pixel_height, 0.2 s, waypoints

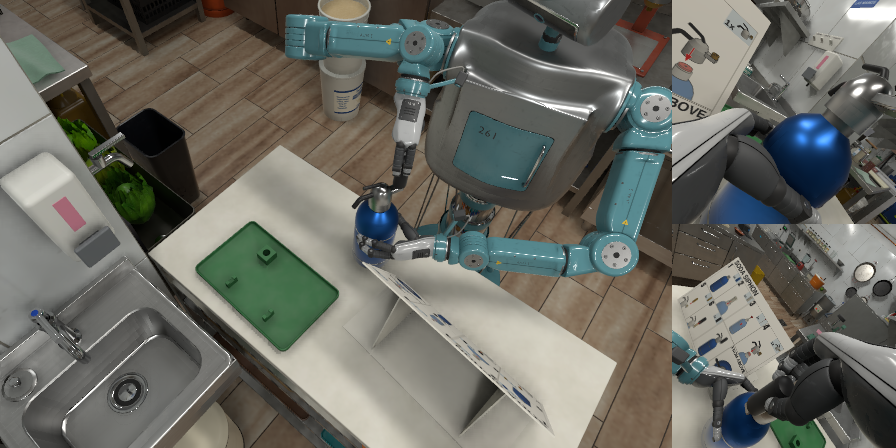R 149 699 612, 0 100 -8, -29 -8 -95, 21, tips 15 29 124, 24 64 125, 6 66 125. L 113 892 588, -68 12 72, 73 -1 69, 94, tips 15 9 124, 21 -100 125, 4 -99 127. Camera 1030, 1 83 55, 100 -2 0

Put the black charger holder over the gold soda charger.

R403164329500556501484t501510497i499493498m500495498 L377225137500500500485t497462503i499521503m500518500
